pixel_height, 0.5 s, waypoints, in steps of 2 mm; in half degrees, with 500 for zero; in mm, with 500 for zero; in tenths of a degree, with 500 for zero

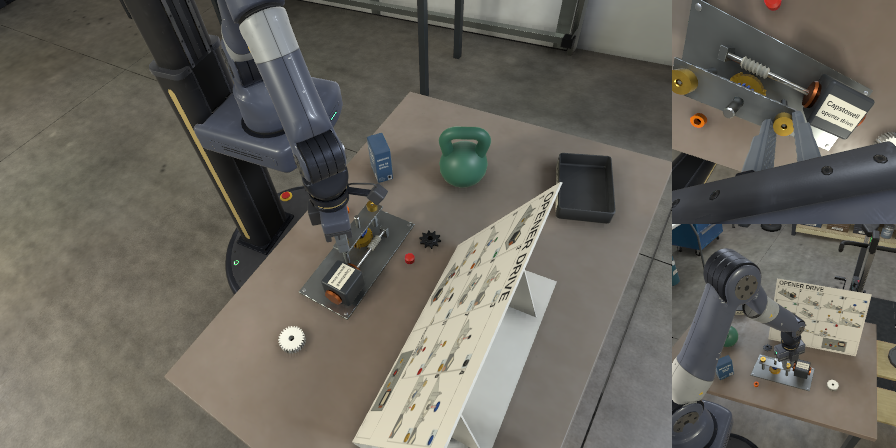R -110 726 541, 0 100 -1, 12 -1 -99, 22. Base. Camera 1541, -13 77 62, 99 17 0

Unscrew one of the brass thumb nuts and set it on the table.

R341239408500371501478 B500500500
